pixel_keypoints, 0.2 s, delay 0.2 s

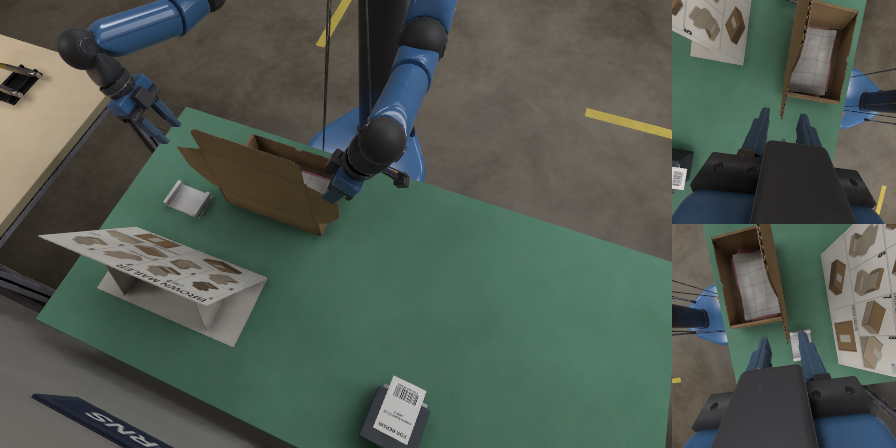R -383 -213 946, 44 53 73, -39 84 -37, 40. L -3 -75 858, -34 25 91, 39 -84 38, 40. Base. Camera 1850, -5 -43 -90

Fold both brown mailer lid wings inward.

R299313520346355518333385518 L515419528500433524489467526 B500500500
